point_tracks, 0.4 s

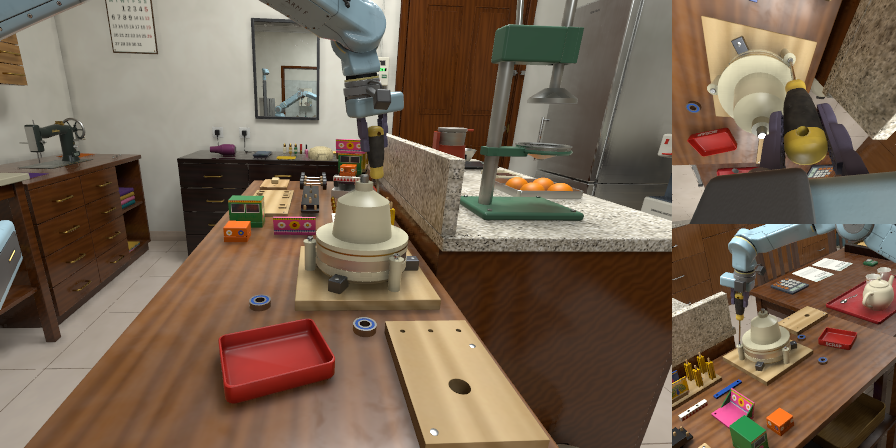R 60 -153 680, 12 92 38, 88 -28 39, 31. Base. Camera 312, 2 -95 -31
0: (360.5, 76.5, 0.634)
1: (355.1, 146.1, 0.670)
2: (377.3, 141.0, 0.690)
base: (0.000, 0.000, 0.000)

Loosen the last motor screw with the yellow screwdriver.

0: (367.7, 76.6, 0.625)
1: (371.1, 145.8, 0.663)
2: (373.5, 143.5, 0.680)
